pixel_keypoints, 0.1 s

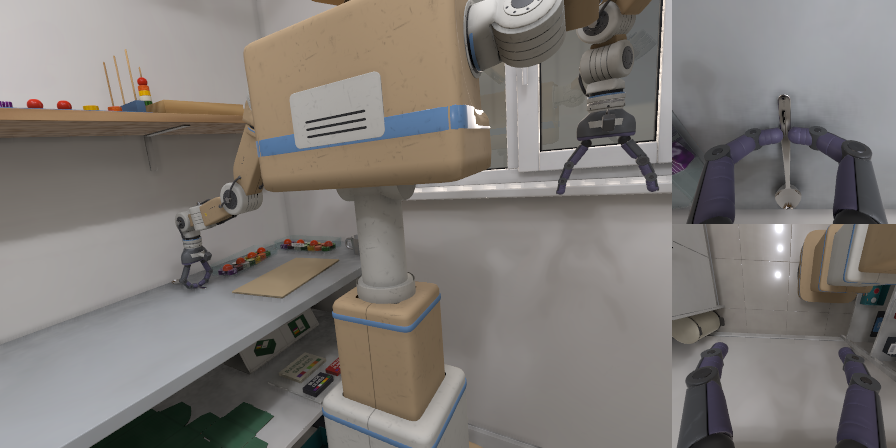R 541 -76 717, 11 98 18, -81 -1 58, 126, tips 0 -74 146, 0 74 147. L -470 217 1218, 4 97 23, -54 22 -82, 4, tips 0 12 129, 0 -9 130. Base. Camera 381, -12 -98 -18

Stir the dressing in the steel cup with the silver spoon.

R766351500 L357539499361591502364588495t500497499i500504498 B500500500
